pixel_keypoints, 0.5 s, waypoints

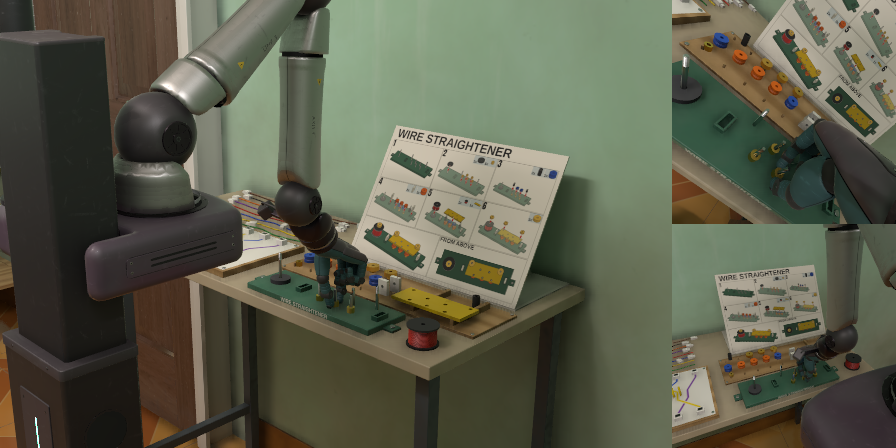R -1 134 1616, 0 95 30, 64 -23 73, 4, tips 15 32 125, 16 59 126, 7 44 69, -10 41 60, -22 41 55. Base. Camera 632, 0 -95 -30

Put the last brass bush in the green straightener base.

R499514500493611498504605502t500496500i498507499m500499503r500499504l500500501 B500500500
